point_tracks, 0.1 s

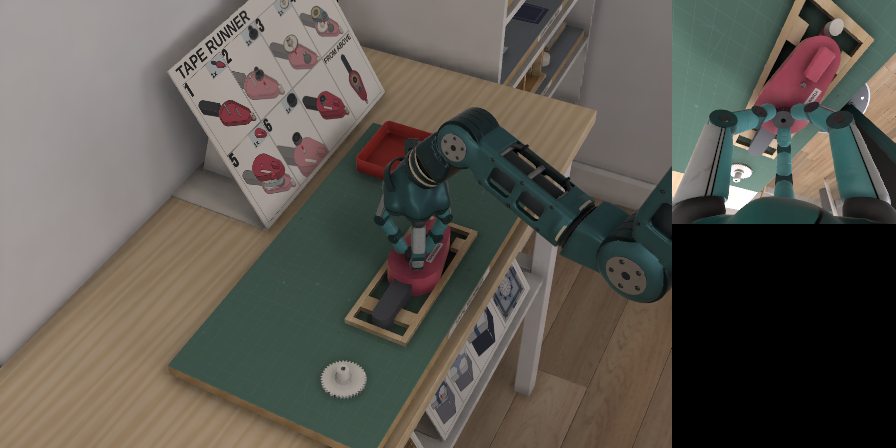R 115 38 1449, 3 73 68, 87 31 -37, 23, tips 0 -20 152, 16 9 152, -18 10 152. Camera 1098, -3 -73 -68
0: (415.6, 186.7, 1.367)
1: (400.5, 244.2, 1.457)
2: (427.3, 253.7, 1.440)
3: (0.000, -0.020, 0.152)
4: (0.016, 0.009, 0.152)
5: (-0.018, 0.010, 0.152)

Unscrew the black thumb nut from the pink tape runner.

0: (415.3, 186.2, 1.366)
1: (404.5, 246.1, 1.452)
2: (422.7, 251.1, 1.443)
3: (0.000, -0.015, 0.150)
4: (0.008, 0.005, 0.148)
5: (-0.009, 0.004, 0.148)
